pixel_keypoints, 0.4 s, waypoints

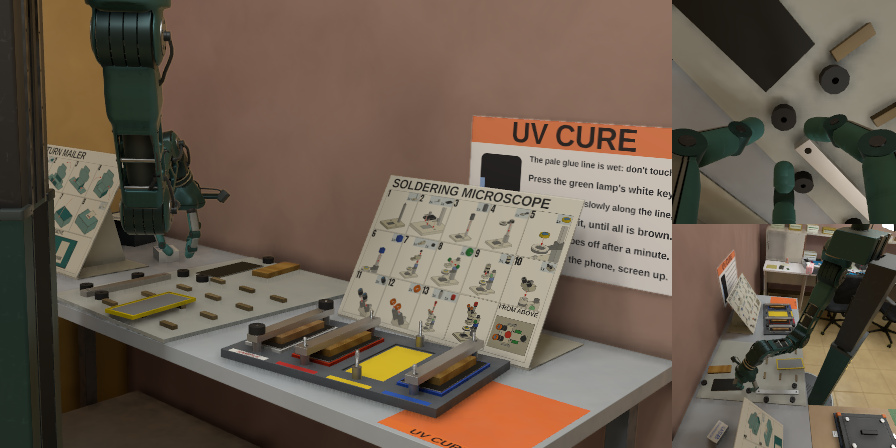R -343 56 1865, -3 98 18, -36 16 -92, 39, tips 0 -28 153, 24 14 153, -24 14 152. Base. Camera 467, 2 -98 -18

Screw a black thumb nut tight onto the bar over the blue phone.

R347488505355562506340571503i500500500m500500500 B500500500
